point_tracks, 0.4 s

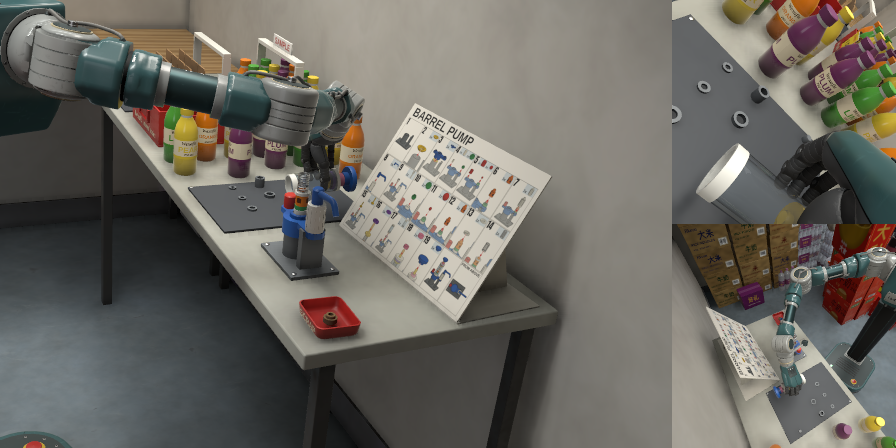R -38 -96 1885, 6 89 46, -44 -39 81, 42, tips 16 17 125, 21 73 125, 4 73 125, -13 73 122, -28 69 109. Base. Camera 763, 11 -91 -40
0: (313.1, 125.0, 1.830)
1: (323.2, 183.1, 1.860)
2: (310.8, 173.0, 1.910)
3: (0.016, 0.017, 0.125)
4: (0.021, 0.073, 0.125)
5: (0.004, 0.073, 0.125)
6: (-0.013, 0.073, 0.122)
7: (-0.028, 0.069, 0.109)
base: (0.000, 0.000, 0.000)

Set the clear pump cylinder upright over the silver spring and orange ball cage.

0: (275.3, 115.3, 1.787)
1: (304.4, 165.8, 1.830)
2: (296.1, 158.9, 1.869)
3: (0.016, 0.041, 0.119)
4: (0.021, 0.060, 0.122)
5: (0.004, 0.064, 0.123)
6: (-0.012, 0.069, 0.121)
